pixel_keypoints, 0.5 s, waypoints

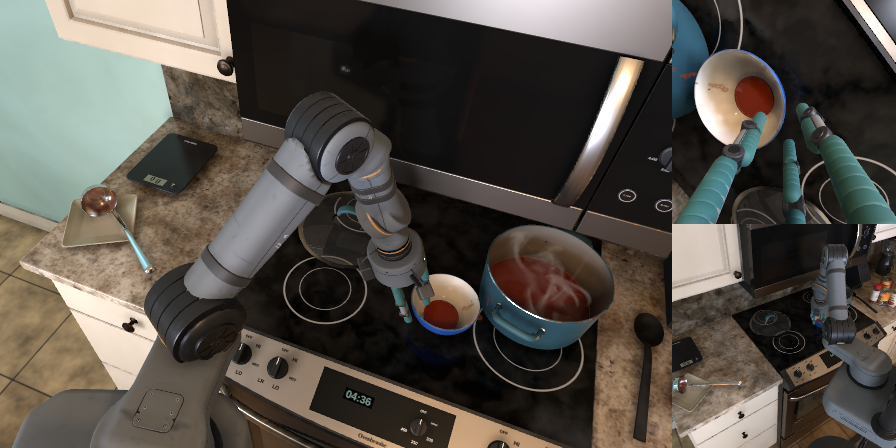R 154 163 1069, 26 62 74, -31 78 -54, 46. Base. Camera 971, 3 -68 -73

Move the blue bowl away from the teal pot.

R565582522578608520572649521
